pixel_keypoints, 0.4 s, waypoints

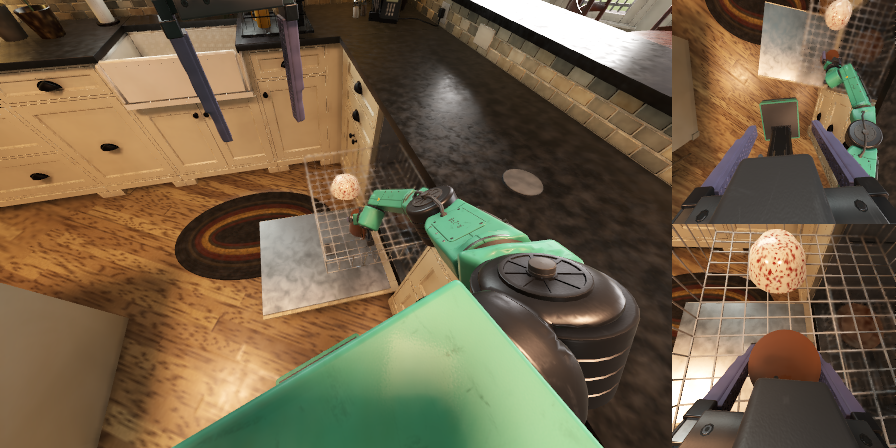R 96 -23 922, -6 -4 100, 100 -8 5, 76. L -89 -126 269, 0 56 83, 89 -38 26, 80. Camera 1361, 0 -56 -83

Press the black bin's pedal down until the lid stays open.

R528487488513487490532485489 L382129495464327497384359497
